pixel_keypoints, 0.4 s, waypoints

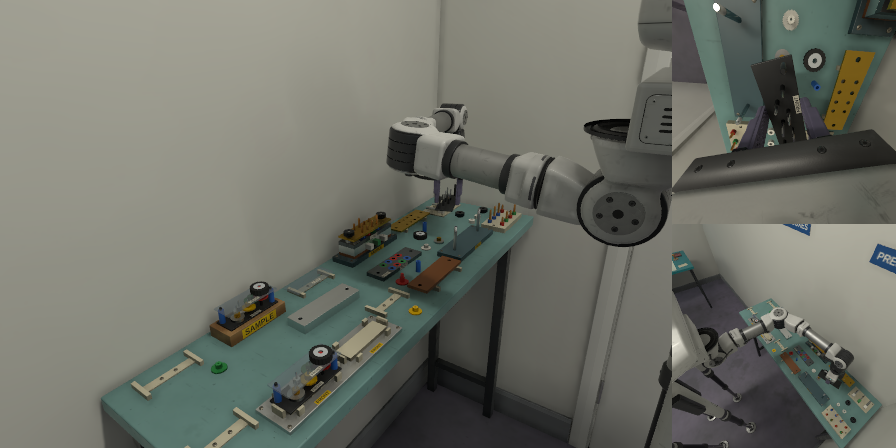R 305 -68 1264, 4 92 39, -93 -11 35, 45. Base. Camera 1347, -5 -92 -39

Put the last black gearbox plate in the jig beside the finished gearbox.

R603403437611469450591472429 B500500500
